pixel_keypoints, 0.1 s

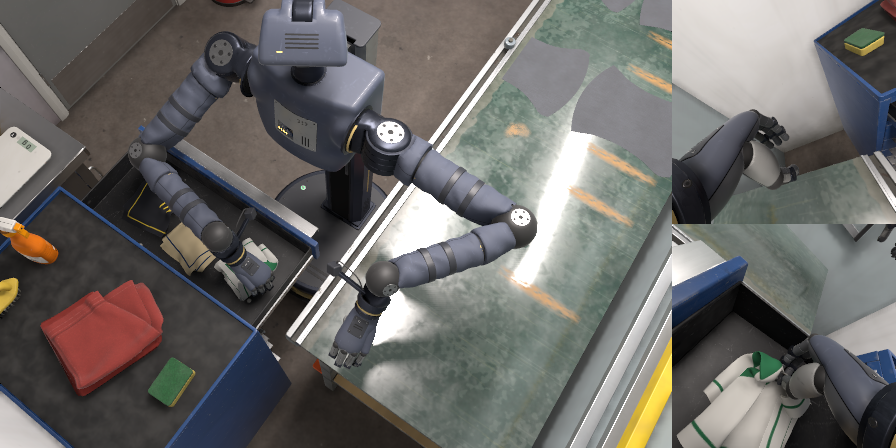R -201 144 1583, -5 34 94, 81 56 -16, 0, tips 17 45 122, 21 60 126, 4 58 125, -13 53 122, -28 55 109. L 16 268 1327, -10 42 90, 45 -79 42, 41, tips 15 -19 124, 21 -74 126, 4 -75 125, -13 -75 122, -27 -77 109. Base. Camera 1581, -2 -38 -92

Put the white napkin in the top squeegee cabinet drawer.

R421561500421575500428582500t499498500i499495498m500499499r500504500l500505500 L513656500513657501499696499t500500500i500500500m500500500r500500500l500500500 B500500500
